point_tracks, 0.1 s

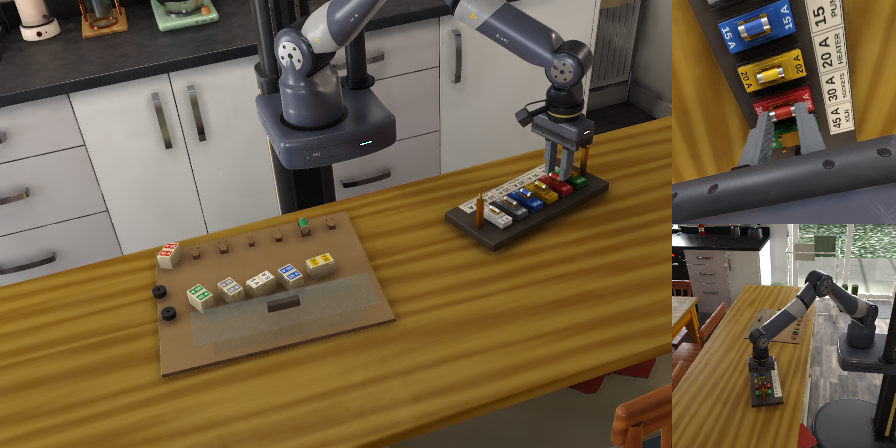R 439 -107 1380, 9 81 58, -55 -44 71, 26. Base. Camera 823, -9 -81 -58
0: (562.3, 114.6, 1.310)
1: (565.4, 173.6, 1.364)
2: (547.5, 164.7, 1.396)
base: (0.000, 0.000, 0.000)

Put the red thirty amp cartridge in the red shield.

0: (561.6, 117.8, 1.314)
1: (559.7, 173.9, 1.377)
2: (551.9, 170.0, 1.391)
